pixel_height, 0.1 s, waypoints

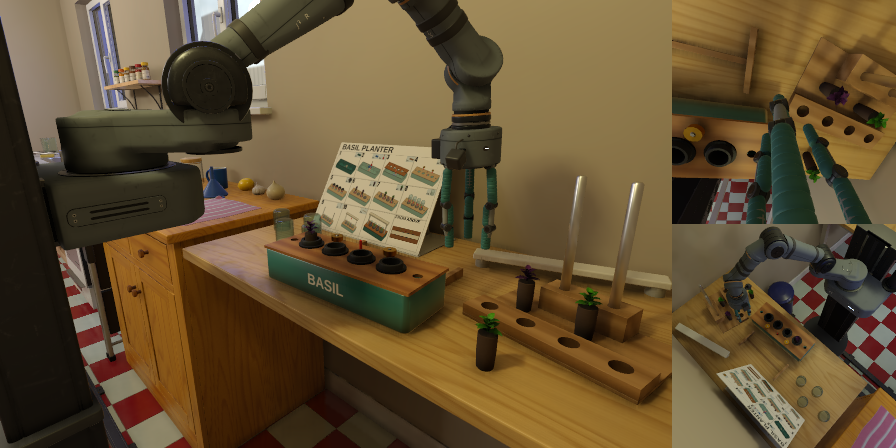R 239 233 687, 5 100 1, 98 -5 18, 56. Base. Camera 370, -1 28 96, 100 2 0

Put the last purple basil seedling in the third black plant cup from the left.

R497243129499493498500 B500501500
